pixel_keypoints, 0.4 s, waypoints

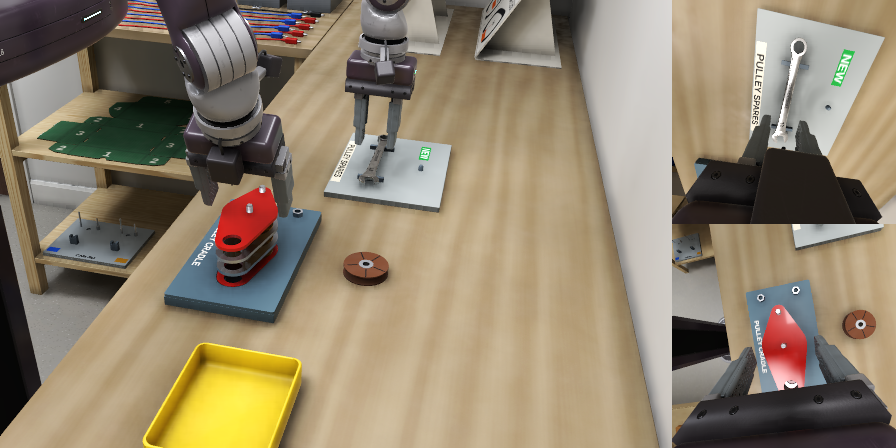R -105 -33 854, 3 58 81, 98 16 -15, 82. L 60 -132 1091, -5 85 52, 98 15 -16, 38. Base. Camera 517, 4 -85 -52

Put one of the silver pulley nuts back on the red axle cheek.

R397339493370437494453456494 L545253500 B500500500
